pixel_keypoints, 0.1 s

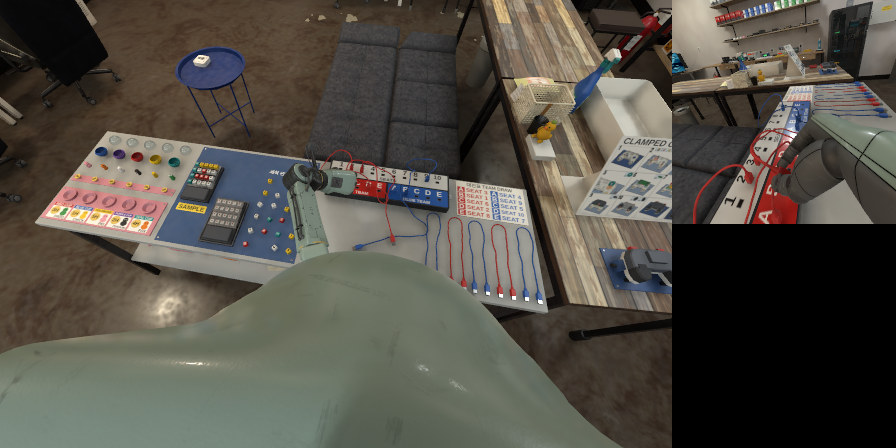R 35 -182 1003, 11 -24 96, 97 22 -6, 2, tips 20 41 149, 22 70 151, 9 54 77, -13 51 69. Base. Camera 920, 0 -47 -88

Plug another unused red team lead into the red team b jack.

R508432494509428495511429495t501507498i501493498m500500499r500500500 B500500500
